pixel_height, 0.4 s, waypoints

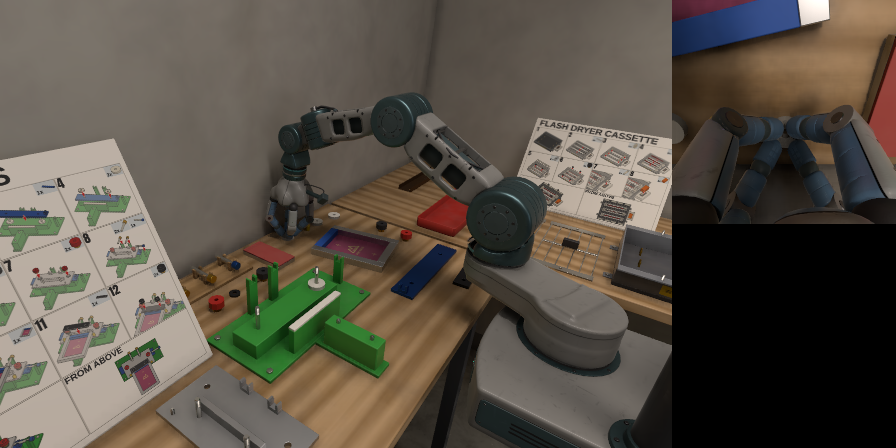R -101 528 1016, -9 99 6, -98 -7 -18, 14, tips 0 -14 156, 16 0 156, 0 19 157, -17 0 157. Base. Camera 551, 2 44 90, 100 -5 0

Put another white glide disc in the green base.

R288224062500500500486t500507497i488500494m500486493r514500493 B500500500
